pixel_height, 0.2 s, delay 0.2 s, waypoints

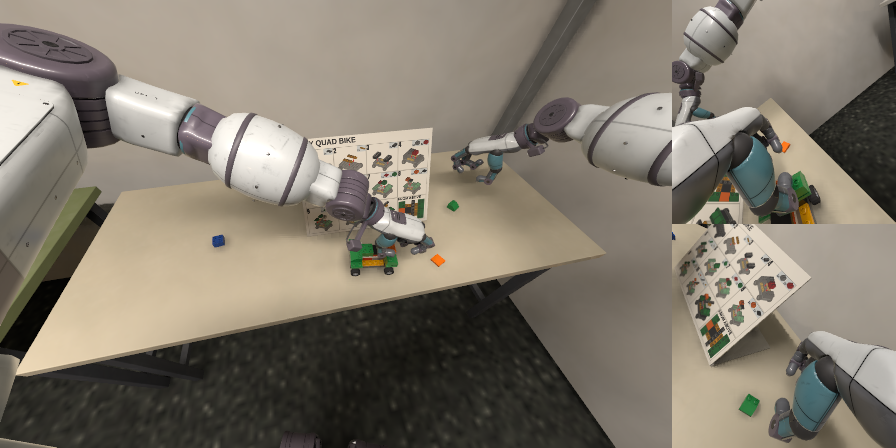R 445 480 598, 1 100 0, -69 1 73, 26, tips 24 26 133, 25 90 135, 9 54 92. L 179 519 322, 19 98 1, -98 19 -2, 22, tips 24 -29 133, 25 -88 135, 9 -54 92. Base. Head 6 51. Camera 607, 0 77 63, 100 0 0

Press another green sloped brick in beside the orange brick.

R468176127500501500501t500500500m500500500 L400255074500499500501t500500500i500500500m500500500 B500500500 E498500
